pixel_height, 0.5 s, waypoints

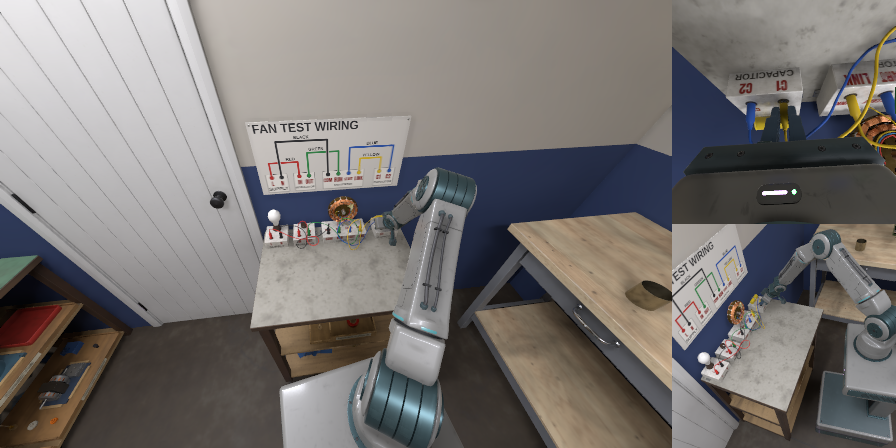R 214 703 773, -7 76 64, -99 1 -12, 11. Base. Head -16 42. Camera 772, 0 67 74, 100 0 0

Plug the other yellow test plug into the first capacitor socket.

R381225063500500500489 B500500500 E500499
